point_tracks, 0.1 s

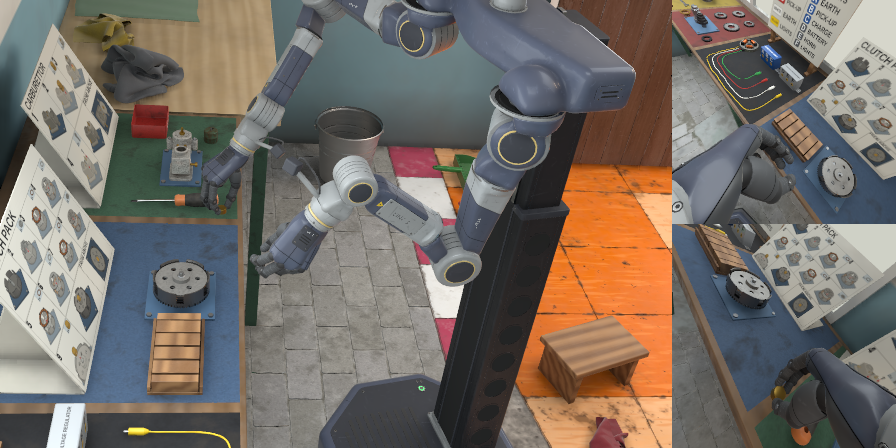R -261 -42 2029, -10 81 58, -80 28 -53, 13, tips 15 33 124, 24 62 125, 6 60 125, -10 41 57, -21 40 52. L -134 54 1625, -56 22 80, 36 -81 47, 13, tips 15 -33 124, 24 -61 125, 7 -61 125, -10 -41 66, -22 -39 59. Base. Camera 1233, 10 -80 -59
0: (222.3, 160.0, 1.959)
1: (227.2, 202.6, 2.038)
2: (214.6, 206.5, 2.020)
3: (0.015, 0.033, 0.124)
4: (0.024, 0.062, 0.125)
5: (0.006, 0.060, 0.125)
6: (-0.010, 0.041, 0.057)
7: (-0.021, 0.040, 0.052)
10: (295.8, 239.6, 1.529)
11: (265.2, 245.5, 1.633)
12: (258.1, 260.1, 1.618)
13: (0.015, -0.033, 0.124)
14: (0.024, -0.061, 0.125)
15: (0.007, -0.061, 0.125)
16: (-0.010, -0.041, 0.066)
17: (-0.022, -0.039, 0.059)
base: (0.000, 0.000, 0.000)

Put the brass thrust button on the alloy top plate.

0: (216.7, 160.3, 1.913)
1: (219.4, 204.6, 1.988)
2: (211.6, 207.0, 1.978)
3: (0.017, 0.053, 0.117)
4: (0.022, 0.051, 0.122)
5: (0.006, 0.050, 0.121)
6: (-0.010, 0.042, 0.056)
10: (295.7, 239.9, 1.529)
11: (265.1, 245.7, 1.633)
12: (257.9, 260.4, 1.617)
13: (0.015, -0.034, 0.125)
17: (-0.021, -0.039, 0.059)
